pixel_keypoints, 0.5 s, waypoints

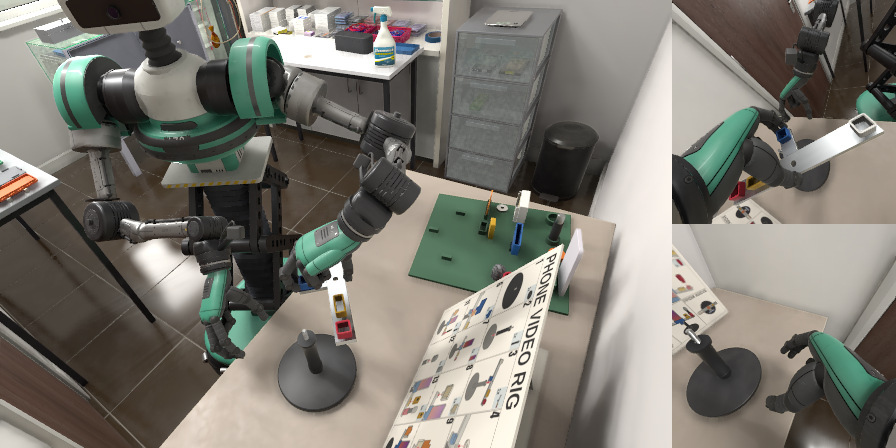R -168 213 748, 62 72 33, -43 65 -63, 72, tips 15 3 124, 24 90 126, 6 91 125, -10 40 66, -21 39 60. L -25 93 654, 3 73 69, 99 -12 8, 73, tips 15 -2 125, 24 -90 126, 6 -90 126, -10 -43 56, -22 -41 51. Base. Camera 721, -12 -73 -68

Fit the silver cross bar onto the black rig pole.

R369601500427631502399693497t500500500i500500500m500500500r500500500l501500499 L453555482482629472438616505t501479500i499511500m500510499r500501500l500500500 B500500500
